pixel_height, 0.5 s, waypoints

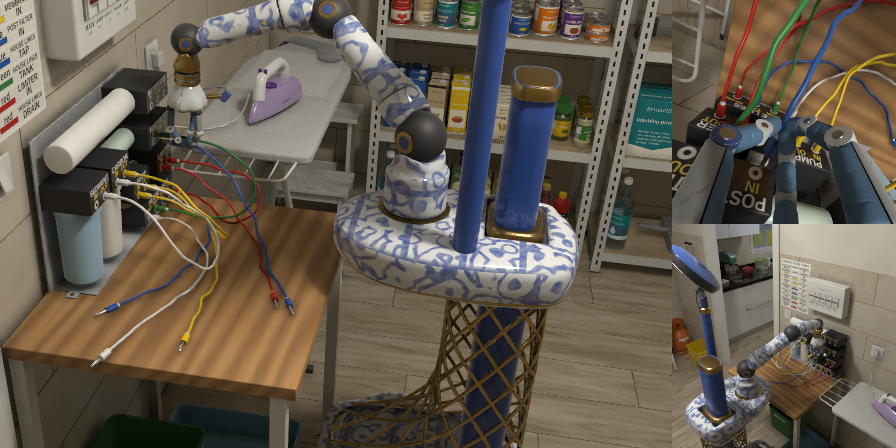R -316 851 1929, -4 100 1, -26 0 -97, 2, tips 0 -12 147, 8 5 145, -2 5 143. Base. Camera 1075, 2 48 88, 100 -4 0

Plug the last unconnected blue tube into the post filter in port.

R184141223501499499498t500513493i488493492m507492495 B500500500
